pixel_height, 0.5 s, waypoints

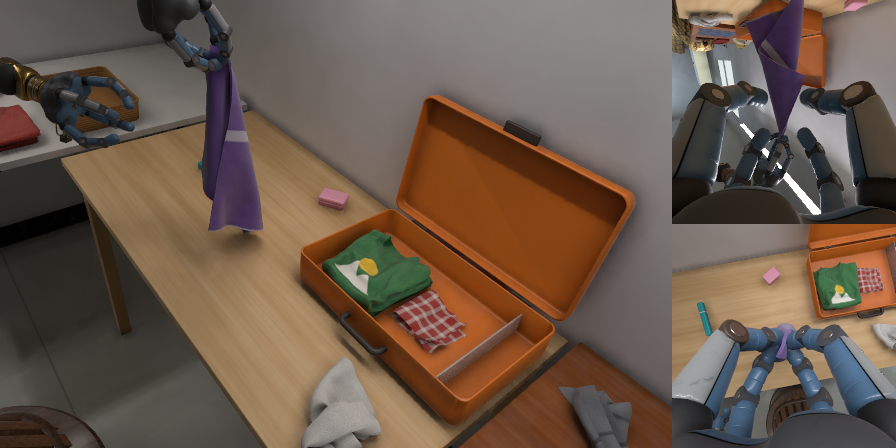R -196 376 981, 51 82 28, -17 41 -90, 7, tips 0 -14 175, 10 4 174, -1 12 175, -10 -5 173. L -441 571 1065, 94 17 -28, 8 69 72, 61, tips 0 40 179, 40 0 179, 0 -40 178, -39 0 179. Base. Camera 850, 5 61 79, 100 -8 0

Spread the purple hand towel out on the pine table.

R217057474500500500493t500515491i479496485m501476483r520505486 L118120280500500500501t500500499i500500499m500500500r500500500 B500500500
